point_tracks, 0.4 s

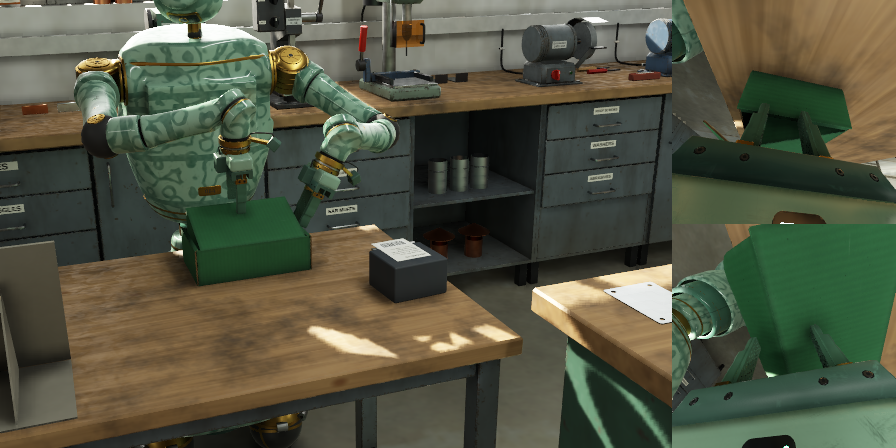R -220 -52 1777, -3 89 45, 36 43 -83, 69. L -79 -12 1795, -45 89 12, 33 29 -90, 40. Base. Camera 644, -2 -95 -32
0: (234.4, 149.1, 1.722)
1: (230.7, 191.6, 1.813)
2: (240.9, 208.0, 1.740)
10: (323.7, 169.5, 1.780)
11: (303.7, 221.3, 1.768)
12: (295.9, 213.7, 1.822)
base: (0.000, 0.000, 0.000)

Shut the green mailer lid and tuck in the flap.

0: (235.8, 138.1, 1.699)
1: (231.3, 179.7, 1.795)
2: (242.2, 198.2, 1.719)
10: (323.6, 171.3, 1.781)
11: (303.7, 223.2, 1.769)
12: (296.0, 215.3, 1.823)
